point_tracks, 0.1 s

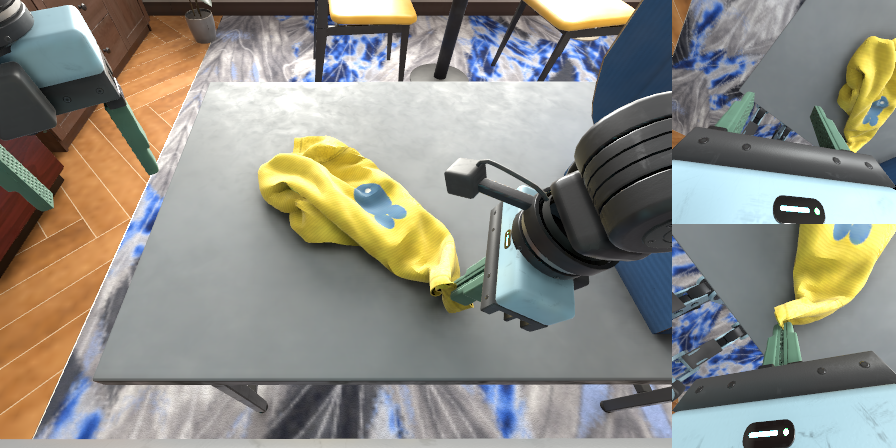R 143 74 365, -22 49 84, 33 -78 54, 2. L -218 -44 295, -1 58 81, 87 -40 29, 79. Base. Head 0 54. Camera 414, 0 -58 -81
0: (545.6, 242.3, 0.263)
1: (462.5, 298.7, 0.359)
2: (465.0, 281.1, 0.371)
10: (-24.3, 35.1, 0.198)
11: (150.5, 156.2, 0.310)
12: (30.7, 195.2, 0.281)
base: (0.000, 0.000, 0.000)
head: (-0.001, 0.951)

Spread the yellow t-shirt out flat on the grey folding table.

0: (547.6, 234.4, 0.261)
1: (461.9, 292.1, 0.357)
2: (464.1, 276.3, 0.368)
10: (-25.9, 35.1, 0.198)
11: (149.4, 156.2, 0.310)
12: (29.6, 195.2, 0.281)
head: (-0.001, 0.949)
